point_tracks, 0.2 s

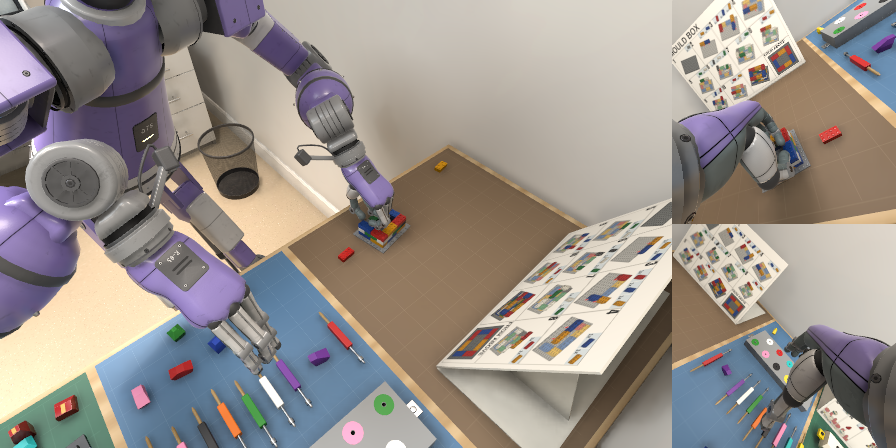R -124 116 478, 4 66 75, 85 37 -37, 96, tips 15 -12 123, 21 106 124, 4 106 125, -13 107 122. L 65 -3 827, 3 67 75, -75 -47 46, 3, tips 18 -34 106, 18 -60 108, 6 -43 74, -10 -40 66. Base. Camera 655, -4 -66 -75
0: (201.3, 261.1, 0.389)
1: (194.5, 299.8, 0.500)
2: (268.8, 344.8, 0.457)
3: (0.015, -0.012, 0.123)
4: (0.021, 0.106, 0.124)
5: (0.004, 0.106, 0.125)
6: (-0.013, 0.107, 0.122)
10: (368.6, 177.7, 0.738)
11: (362.5, 219.0, 0.832)
12: (371.4, 224.3, 0.822)
13: (0.018, -0.034, 0.106)
14: (0.018, -0.060, 0.108)
15: (0.006, -0.043, 0.074)
16: (-0.010, -0.040, 0.066)
base: (0.000, 0.000, 0.000)

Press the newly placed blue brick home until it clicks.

0: (201.5, 261.1, 0.389)
1: (194.6, 299.8, 0.500)
2: (268.9, 344.7, 0.457)
10: (368.6, 178.1, 0.737)
11: (362.4, 219.3, 0.832)
12: (371.4, 224.7, 0.821)
14: (0.018, -0.060, 0.109)
